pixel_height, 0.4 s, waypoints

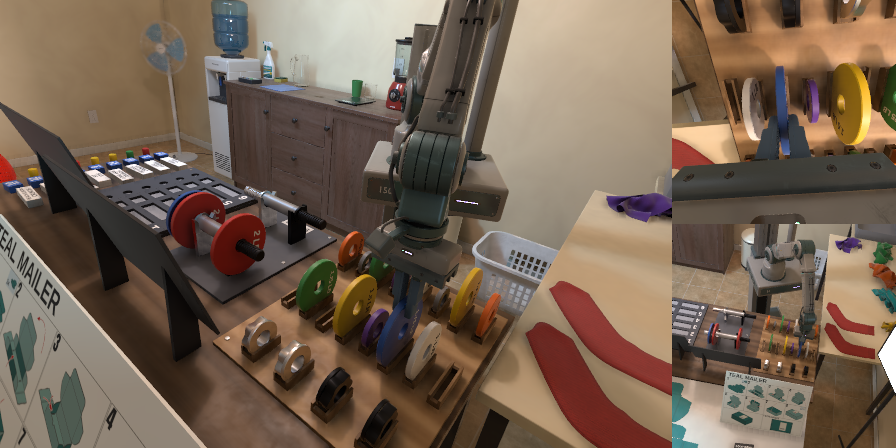R 128 363 440, 1 100 1, -77 0 64, 10. Base. Camera 471, 3 47 88, 100 -7 0

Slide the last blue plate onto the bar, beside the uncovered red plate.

R405260183500500500490 B500500500
